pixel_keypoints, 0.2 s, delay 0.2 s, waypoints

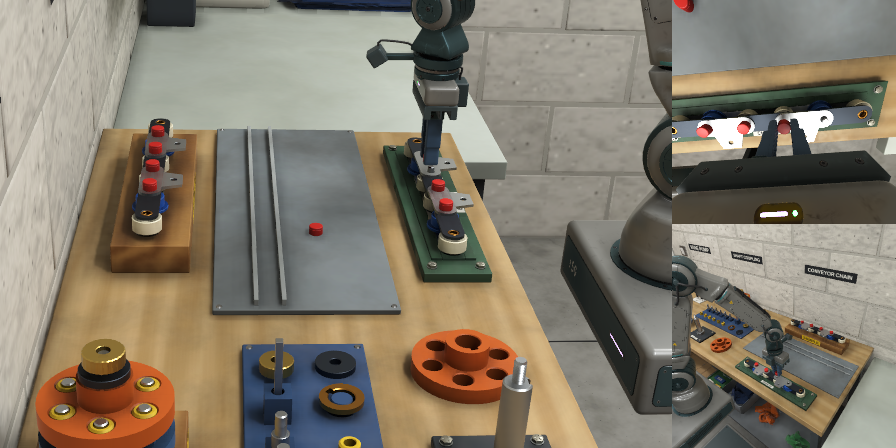R 137 -104 1636, -5 89 45, -8 -45 89, 18. Base. Camera 698, 5 -89 -44

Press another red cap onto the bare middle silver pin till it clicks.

R600286503594405507592397498 B500500500
